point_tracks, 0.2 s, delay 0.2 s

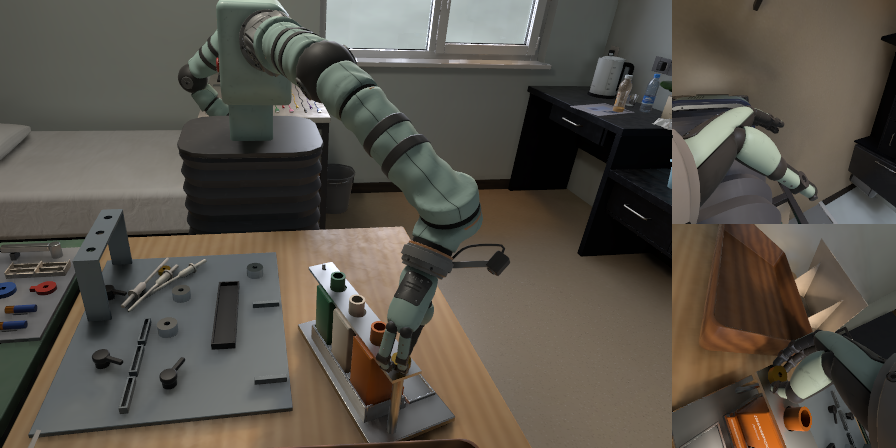R 87 172 618, -4 88 48, -60 36 -71, 18, tips 8 24 103, 21 52 104, 4 56 105. L -105 -152 1657, 89 32 -31, 2 -72 -70, 81, tips 13 10 103, 18 -89 104, 3 -90 105. Base. Camera 1469, 4 -88 -47
0: (414.2, 280.3, 0.560)
1: (410.2, 349.3, 0.631)
2: (395.4, 365.8, 0.604)
3: (0.008, 0.024, 0.103)
4: (0.021, 0.052, 0.104)
5: (0.004, 0.056, 0.105)
10: (274.4, 168.6, 1.694)
11: (304.0, 167.0, 1.622)
12: (304.8, 190.0, 1.692)
13: (0.013, 0.010, 0.103)
14: (0.018, -0.089, 0.104)
15: (0.003, -0.090, 0.105)
base: (0.000, 0.000, 0.000)

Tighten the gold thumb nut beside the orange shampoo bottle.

0: (412.5, 280.1, 0.561)
1: (410.0, 347.3, 0.634)
2: (392.3, 366.9, 0.603)
3: (0.009, 0.019, 0.103)
4: (0.021, 0.057, 0.105)
5: (0.004, 0.059, 0.105)
10: (274.3, 168.7, 1.694)
11: (303.8, 167.0, 1.622)
12: (304.7, 189.9, 1.692)
